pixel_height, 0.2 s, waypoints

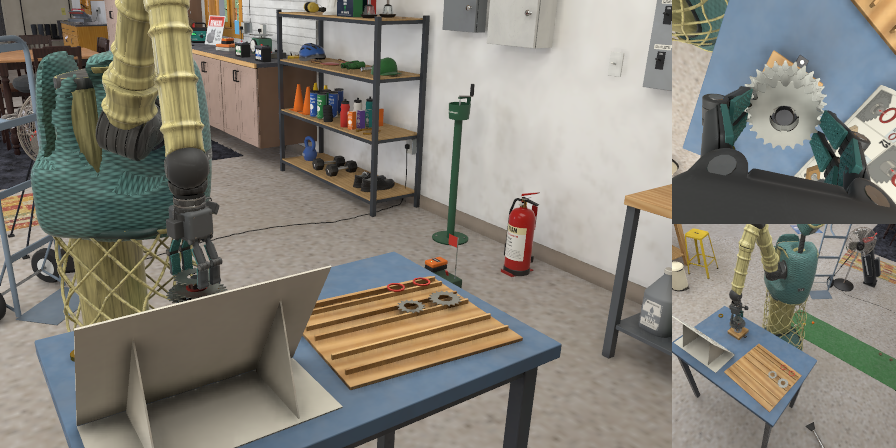R -291 566 1226, 0 100 0, 73 0 -69, 85. Base. Camera 716, 0 35 94, 100 -1 0

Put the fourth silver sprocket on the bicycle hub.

R194275146500500500490 B500500500
